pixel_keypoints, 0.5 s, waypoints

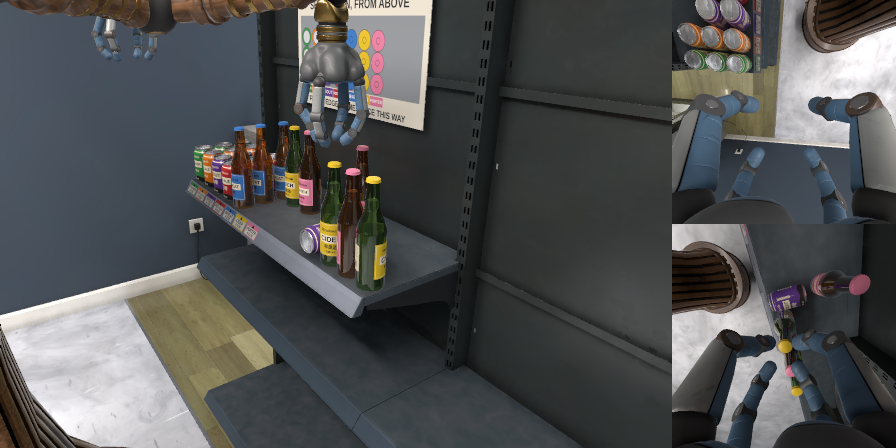R -10 -182 1017, -1 92 38, 92 16 -36, 40, tips 0 -30 179, 30 0 179, 0 30 179, -30 0 179. L -614 -501 1463, 0 93 38, -7 38 -92, 100, tips 0 60 179, 59 0 179, 0 -60 179, -59 0 179. Base. Camera 502, 1 -92 -38

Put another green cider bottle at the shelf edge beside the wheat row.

R498290496484377496511381495i500500500m500500500r500500500 L286180500282247497302244503t500499500i500500500m500500500r500500500 B500500500
